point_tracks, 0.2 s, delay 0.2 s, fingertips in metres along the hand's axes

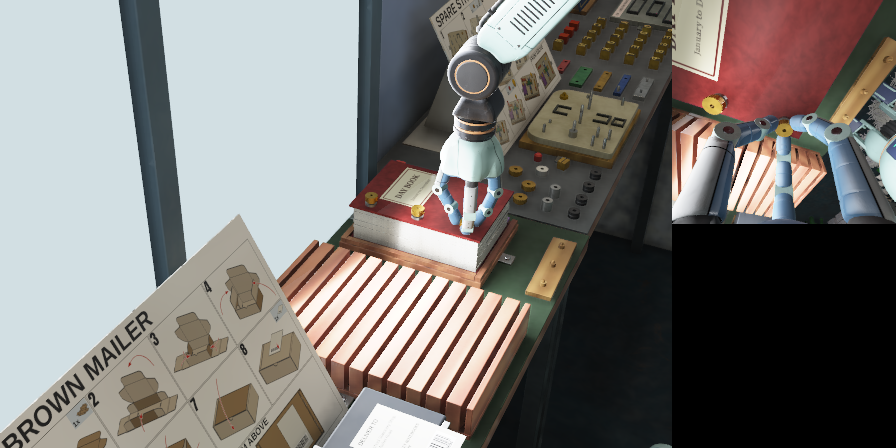R 198 -6 1431, 0 83 55, 82 31 -48, 16, tips 0 -16 146, 14 8 147, -13 8 146. Base. Camera 894, 0 -83 -56
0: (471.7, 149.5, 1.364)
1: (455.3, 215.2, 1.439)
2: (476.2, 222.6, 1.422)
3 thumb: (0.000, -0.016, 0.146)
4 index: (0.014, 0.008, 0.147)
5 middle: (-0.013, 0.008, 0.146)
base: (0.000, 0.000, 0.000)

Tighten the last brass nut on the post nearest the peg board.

0: (472.2, 148.9, 1.364)
1: (462.8, 215.0, 1.438)
2: (468.7, 221.9, 1.422)
3 thumb: (0.000, -0.010, 0.144)
4 index: (0.006, 0.003, 0.142)
5 middle: (-0.006, 0.004, 0.142)
